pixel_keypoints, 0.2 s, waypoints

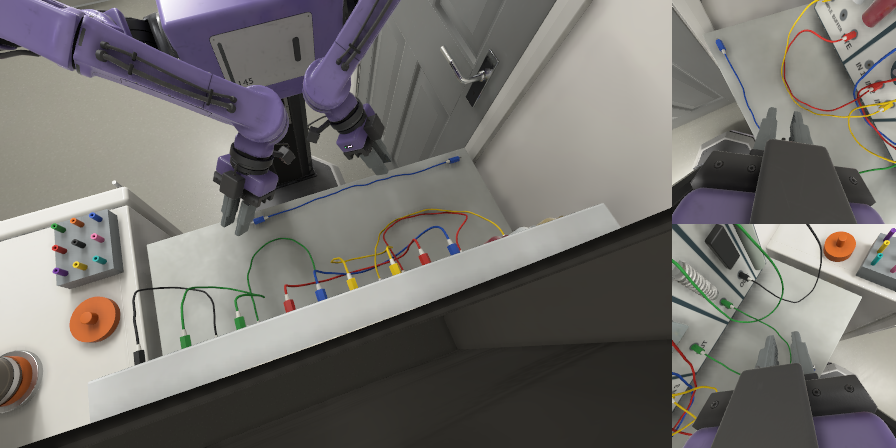R -187 -1 624, -34 78 52, -84 -50 19, 22. L 98 -129 716, 56 52 65, -30 85 -43, 22. Base. Camera 776, 0 -37 -93

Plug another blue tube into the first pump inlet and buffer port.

R420401548408486547393466549 L543357540570415546570391543
